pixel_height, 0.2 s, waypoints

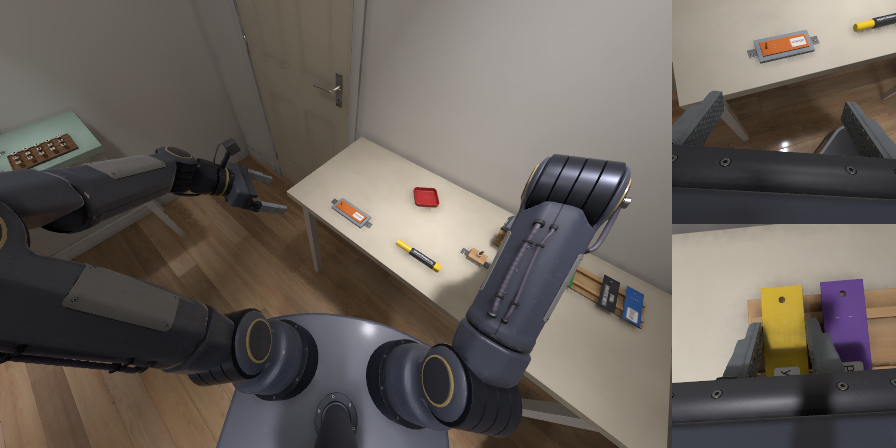R 610 654 403, 38 83 42, 75 0 -67, 39. L -167 450 406, 66 67 33, 46 -1 -89, 110. Base. Camera 683, 0 83 56, 100 0 0

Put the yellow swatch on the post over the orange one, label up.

R514232038500500500497 L273193233500500500500 B500500500
